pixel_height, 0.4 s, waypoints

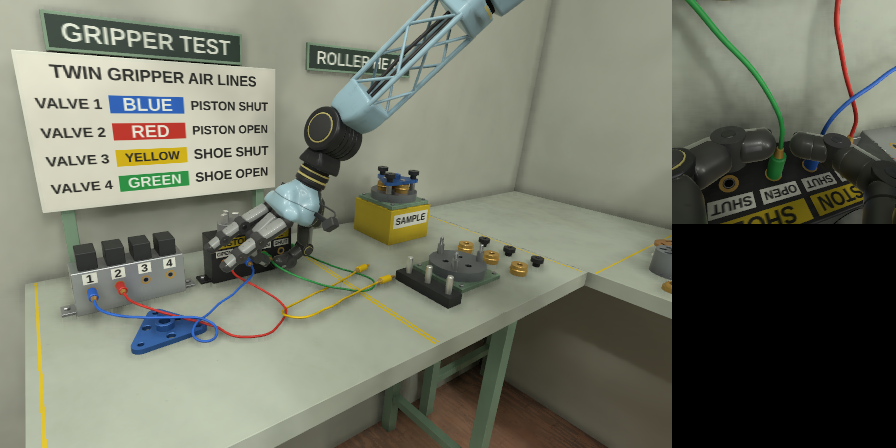R -113 336 714, -41 91 -12, -66 -38 -65, 11, tips 0 -19 158, 30 113 166, 0 15 159, -30 115 165. Camera 369, 2 33 95, 100 -5 0

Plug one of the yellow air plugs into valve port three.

R273260044500500500515t500494500i500511491m500508501r500510492
